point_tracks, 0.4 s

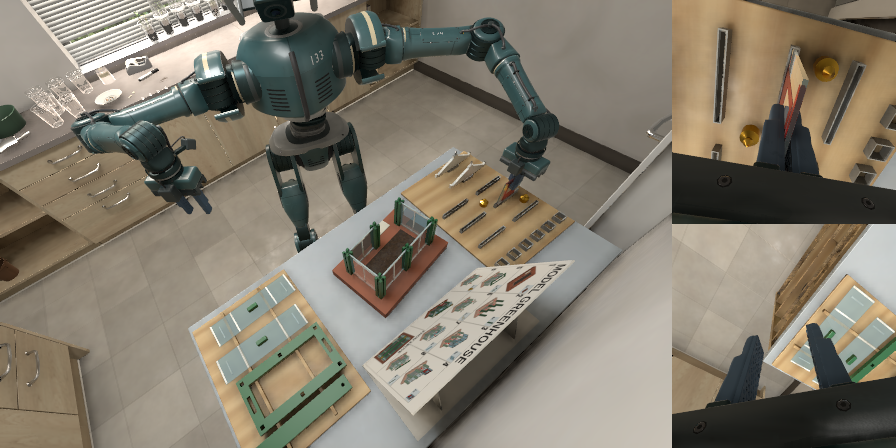R -341 -39 760, 14 58 81, 99 -1 -17, 40. L 537 -120 937, 14 57 81, 57 63 -54, 2. Base. Camera 1641, -13 -57 -81
0: (168.9, 172.9, 0.664)
1: (185.8, 207.5, 0.765)
2: (208.1, 207.1, 0.755)
10: (526.3, 153.7, 0.840)
11: (515.0, 185.5, 0.931)
12: (508.6, 181.4, 0.943)
base: (0.000, 0.000, 0.000)

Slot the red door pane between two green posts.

0: (169.0, 172.8, 0.664)
1: (185.8, 207.4, 0.766)
2: (208.2, 207.0, 0.756)
10: (528.3, 148.3, 0.823)
11: (516.4, 181.0, 0.915)
12: (510.4, 177.3, 0.926)
